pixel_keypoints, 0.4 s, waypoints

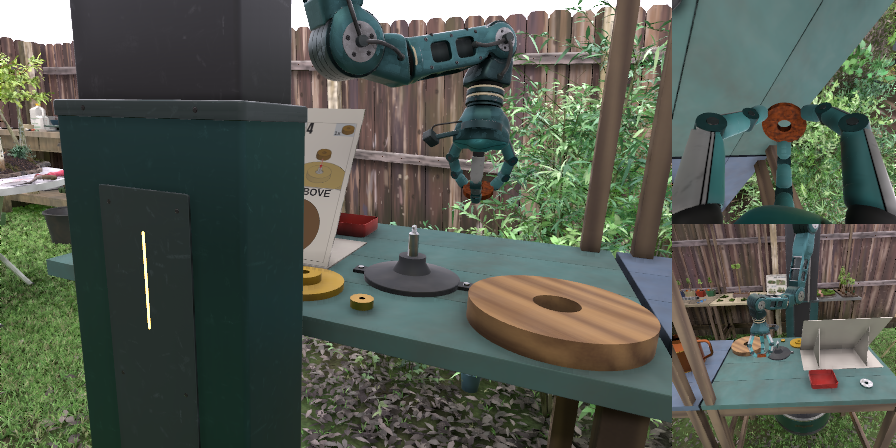R 263 -69 834, 13 79 60, 33 -61 72, 46, tips 0 -30 152, 27 16 152, -28 16 152. Base. Camera 239, 3 -98 -22

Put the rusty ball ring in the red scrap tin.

R657366625651460596658447581t500518493i478488490m523487489
